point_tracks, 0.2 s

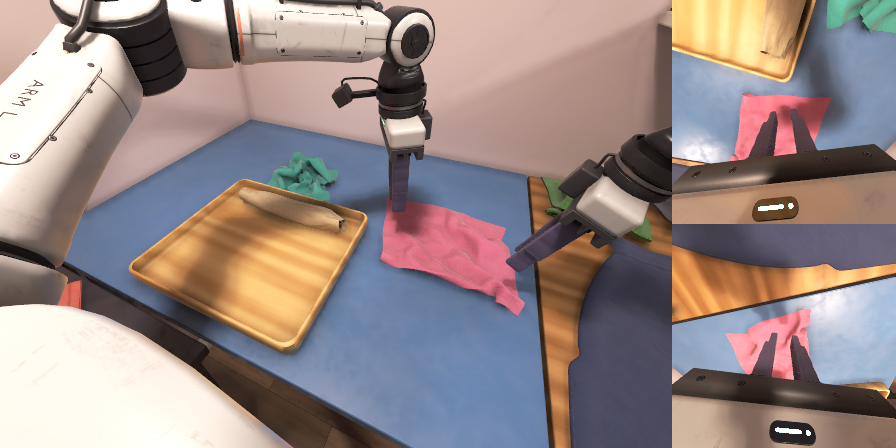R 290 50 432, -18 58 80, -72 47 -51, 25. L 115 -47 525, 12 73 67, 0 -68 73, 25. Base. Head 32 42. Camera 398, 0 -74 -67
0: (592.5, 206.8, 0.337)
1: (527.0, 247.4, 0.444)
2: (516.0, 262.9, 0.421)
10: (398.2, 138.9, 0.444)
11: (394.2, 191.0, 0.541)
12: (398.2, 205.8, 0.508)
base: (0.000, 0.000, 0.000)
head: (0.558, 0.733)

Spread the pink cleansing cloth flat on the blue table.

0: (584.8, 202.3, 0.348)
1: (525.4, 241.6, 0.456)
2: (510.2, 253.9, 0.437)
10: (398.5, 138.8, 0.451)
11: (393.4, 188.8, 0.551)
12: (400.6, 203.3, 0.519)
head: (0.561, 0.733)
